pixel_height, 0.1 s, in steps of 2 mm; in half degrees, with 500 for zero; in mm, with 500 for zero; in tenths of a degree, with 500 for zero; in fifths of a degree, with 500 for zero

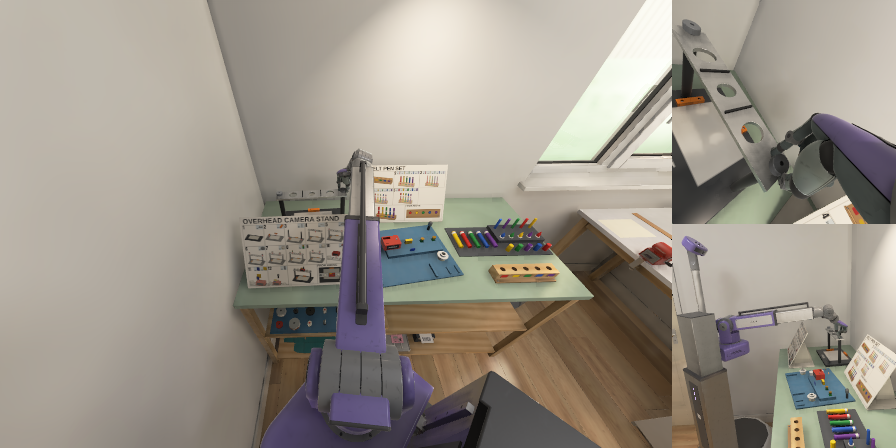R 34 623 897, 0 100 0, -48 0 88, 0, tips 1 34 122, 29 59 122, 7 35 81, -8 30 75, -17 32 65. Base. Head -49 44. Camera 1668, 0 69 72, 100 0 0

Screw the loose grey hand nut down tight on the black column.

R342188522t512509497i493489497m500500500r500500500l500500500 B500500500
